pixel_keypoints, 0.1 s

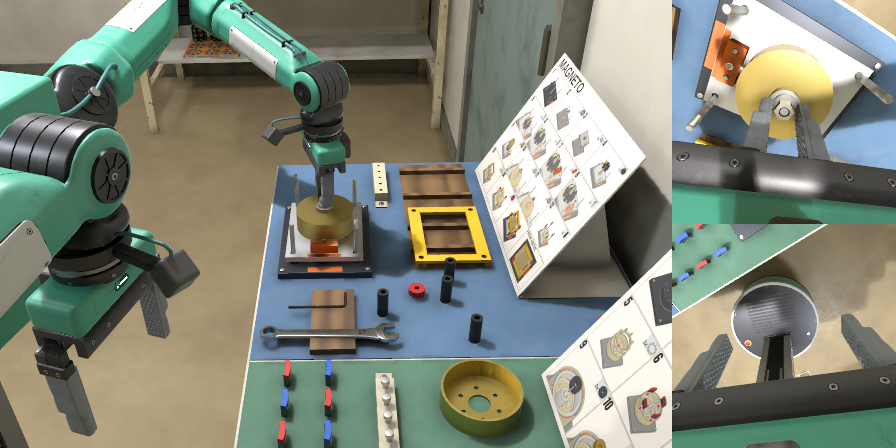R -192 130 607, 2 82 56, -31 54 -78, 110. L -20 -50 1208, 2 83 56, -28 -53 80, 24. Base. Camera 731, -2 -82 -57

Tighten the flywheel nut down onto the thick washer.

R257557500324644500243798500 L486367500478450498497465502 B500500500
